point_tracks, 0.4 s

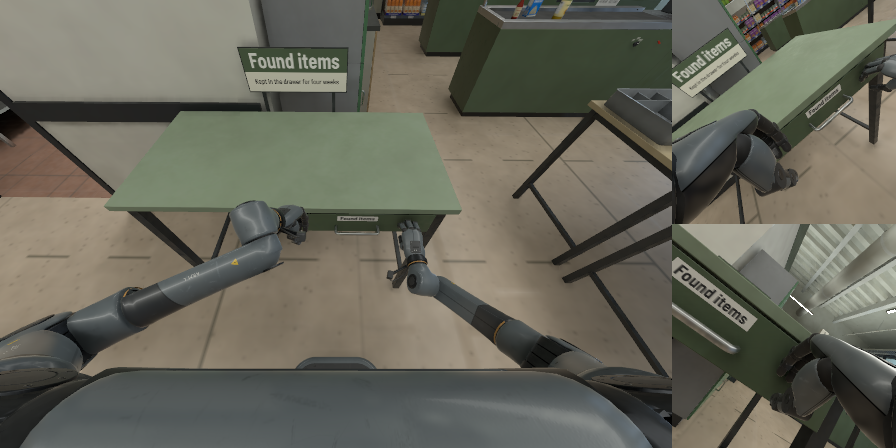R 247 31 846, 1 -25 97, 1 -97 -25, 26, tips 17 25 123, 25 68 125, 6 68 125, -14 68 121. L -103 29 645, 10 60 80, -19 80 -57, 26, tips 17 -25 124, 25 -68 125, 6 -68 125, -14 -68 121. Base. Head 0 54. Camera 1453, 0 -58 -81
0: (410.6, 241.7, 0.729)
1: (399.9, 237.1, 0.851)
2: (400.9, 225.4, 0.840)
3: (0.017, 0.025, 0.123)
4: (0.025, 0.068, 0.125)
5: (0.006, 0.068, 0.125)
6: (-0.014, 0.068, 0.121)
10: (287.7, 205.8, 0.549)
11: (296.7, 239.9, 0.632)
12: (301.3, 226.6, 0.658)
13: (0.017, -0.025, 0.124)
14: (0.025, -0.068, 0.125)
15: (0.006, -0.068, 0.125)
16: (-0.014, -0.068, 0.121)
base: (0.000, 0.000, 0.000)
head: (0.001, 0.948)

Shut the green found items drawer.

0: (409.9, 238.0, 0.738)
1: (399.4, 234.3, 0.860)
2: (400.4, 222.1, 0.848)
3: (0.017, 0.025, 0.124)
4: (0.026, 0.069, 0.125)
5: (0.006, 0.072, 0.125)
6: (-0.015, 0.068, 0.121)
10: (287.8, 205.7, 0.550)
11: (296.8, 239.8, 0.633)
12: (301.4, 226.5, 0.659)
15: (0.006, -0.069, 0.125)
16: (-0.015, -0.068, 0.121)
head: (0.003, 0.948)
